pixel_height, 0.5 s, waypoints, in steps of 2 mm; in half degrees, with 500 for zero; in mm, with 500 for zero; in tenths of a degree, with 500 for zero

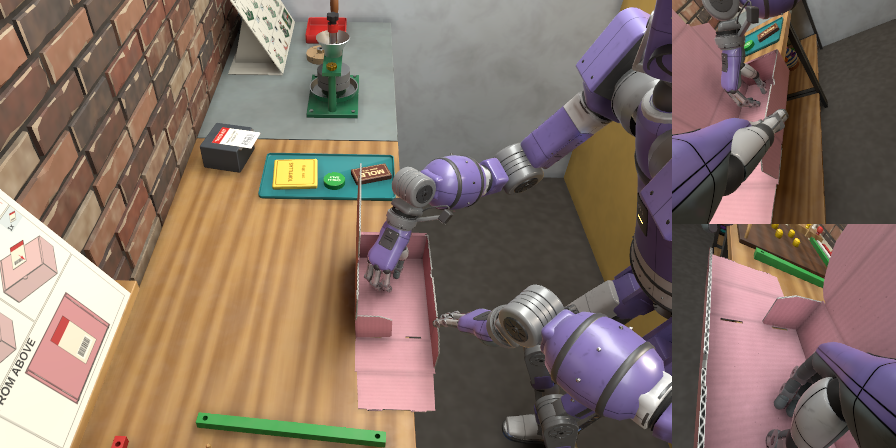R 112 952 829, 8 99 10, -63 12 -76, 22, tips 15 28 124, 21 65 126, 4 66 126, -12 66 122. L 252 865 568, 7 98 -16, 46 -18 -87, 28, tips 56 -104 75, 27 -140 101, 5 -153 102, -18 -145 98. Base. Camera 1752, -1 69 73, 100 1 0

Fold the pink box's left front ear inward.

R391281396501500499508t499500501i500515501m500500499r500500500 L479391404502501500499i500497496m499501500r500500500 B500500500
